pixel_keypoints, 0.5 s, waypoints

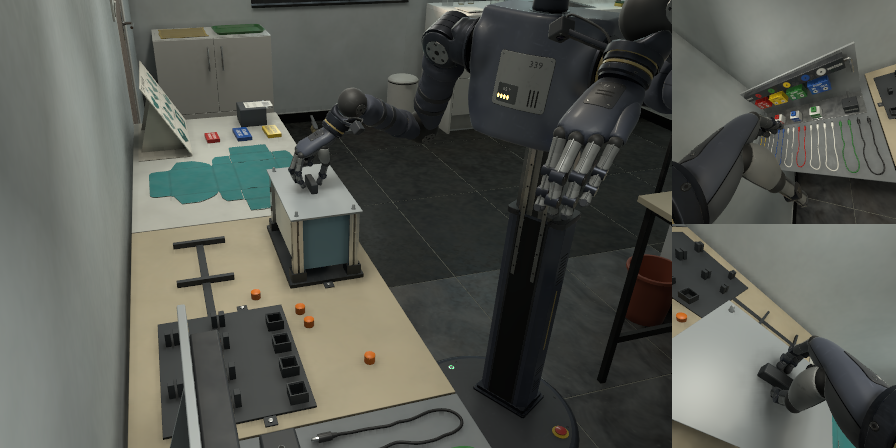R -64 -109 1512, -4 87 50, -96 11 -27, 28, tips 15 26 124, 24 68 125, 7 69 125, -10 41 64, -22 40 58. L 288 -44 738, -1 88 48, 70 -34 63, 96, tips 15 12 123, 21 -106 124, 4 -106 125, -13 -107 122, -28 -104 102. Base. Camera 1638, 1 -88 -48

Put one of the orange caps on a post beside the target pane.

R483362459492429462470432460t500497500i500501500m500501500r500500502l500499501 L750305500 B500500499
